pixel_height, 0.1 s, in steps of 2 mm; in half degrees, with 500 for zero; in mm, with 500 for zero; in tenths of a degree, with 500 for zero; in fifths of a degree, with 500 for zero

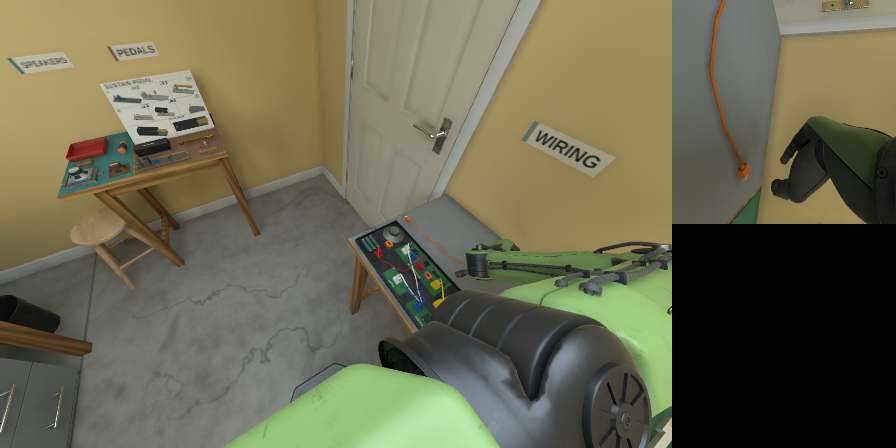R 555 633 342, 79 57 -21, 30 -7 95, 14, tips 15 27 124, 16 67 125, 6 43 74, -10 40 66. Base. Head -29 52. Camera 706, 0 78 62, 100 0 0

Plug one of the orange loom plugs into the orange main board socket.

R507265028500500500501t500501500i500500500m500500500r500500500 B500500500
